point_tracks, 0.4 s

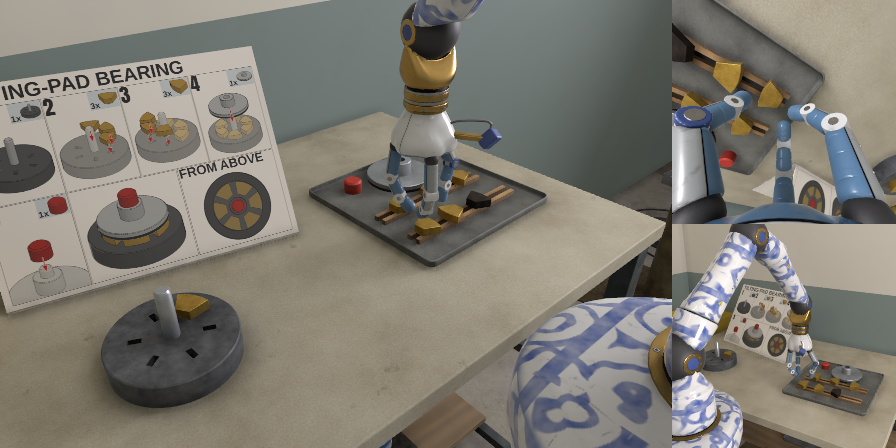R 124 -29 819, 2 86 52, -77 35 -54, 35, tips 0 -49 147, 12 7 147, -11 6 147. Base. Camera 479, -3 -85 -53
0: (423.1, 126.9, 0.757)
1: (430.6, 197.4, 0.834)
2: (405.6, 209.4, 0.804)
3: (0.000, -0.049, 0.147)
4: (0.012, 0.007, 0.147)
5: (-0.011, 0.006, 0.147)
base: (0.000, 0.000, 0.000)

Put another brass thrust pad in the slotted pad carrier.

0: (423.1, 132.2, 0.761)
1: (431.1, 201.4, 0.838)
2: (406.0, 213.9, 0.809)
3: (0.000, -0.049, 0.146)
4: (0.011, 0.007, 0.146)
5: (-0.012, 0.007, 0.147)
